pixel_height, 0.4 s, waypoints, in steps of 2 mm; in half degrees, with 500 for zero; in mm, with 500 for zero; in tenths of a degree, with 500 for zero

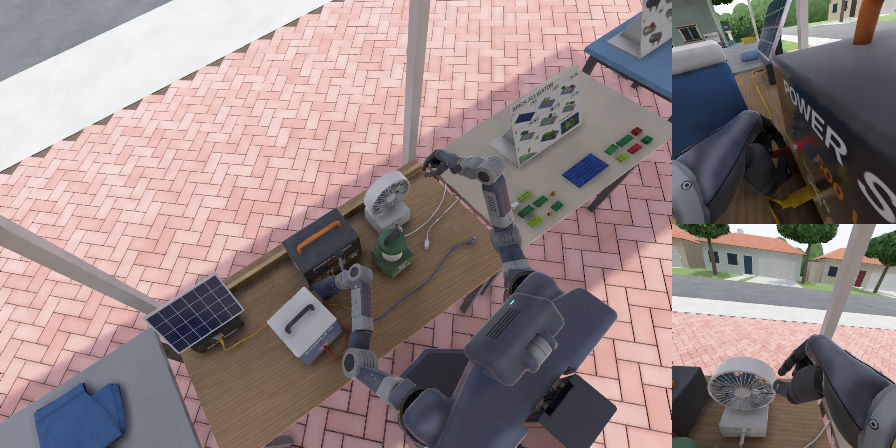R 183 1058 783, -59 80 5, -26 -25 93, 0, tips 15 35 125, 16 58 125, 6 43 74, -10 40 66, -22 39 60. L -245 1393 509, -36 86 36, 85 14 51, 0, tips 15 -37 106, 18 -57 108, 6 -46 63, -10 -43 56, -22 -42 50. Base. Camera 1426, -11 87 49, 99 13 0

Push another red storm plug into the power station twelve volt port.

R425170184500500500501t500500500i500500500m500500500r500500500l500500500 L319283017493496496501t505477485i506524482m500500500r500500500l501501500
